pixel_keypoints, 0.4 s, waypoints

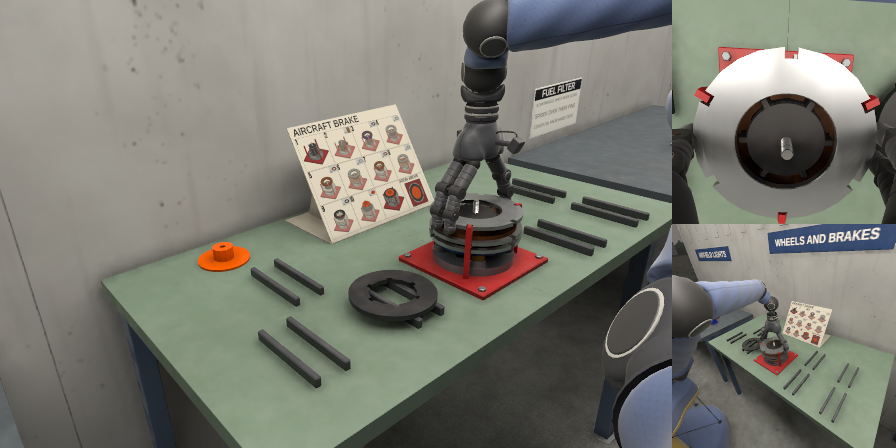R 273 -25 1023, 5 93 37, -78 26 -56, 152, tips 0 -95 173, 15 96 172, -15 96 171. Base. Camera 513, -4 -91 -41

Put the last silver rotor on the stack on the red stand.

R641398504t500536509i500475508m500475508 B500500500
